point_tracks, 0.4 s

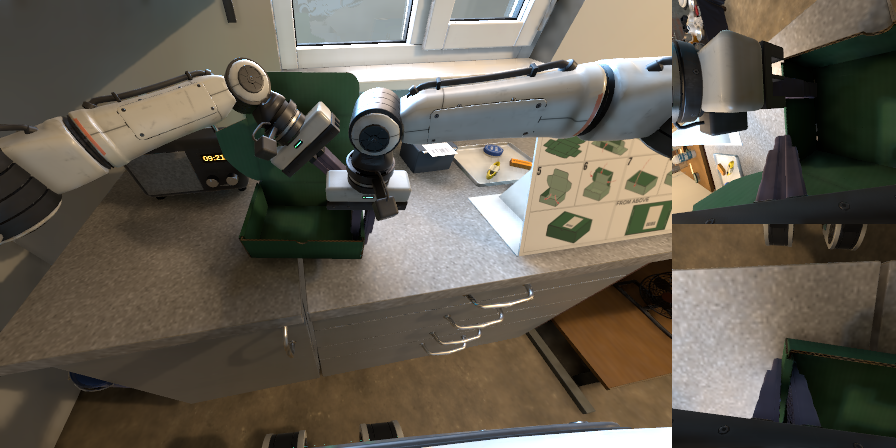R 50 28 495, 0 59 81, -100 0 1, 8. L 41 -73 486, 69 51 52, -73 48 49, 0. Base. Head -5 47. Camera 408, 0 -68 -73
0: (364.2, 198.2, 0.398)
1: (365.4, 236.3, 0.495)
2: (352.0, 236.2, 0.495)
10: (312.3, 148.8, 0.424)
11: (351.2, 190.4, 0.491)
12: (358.5, 185.1, 0.481)
base: (0.000, 0.000, 0.000)
head: (-0.082, 0.820)

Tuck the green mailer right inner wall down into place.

0: (362.8, 199.7, 0.398)
1: (363.4, 236.8, 0.496)
2: (354.0, 236.9, 0.497)
10: (312.7, 150.5, 0.426)
11: (352.1, 190.9, 0.493)
12: (359.4, 185.6, 0.483)
base: (0.000, 0.000, 0.001)
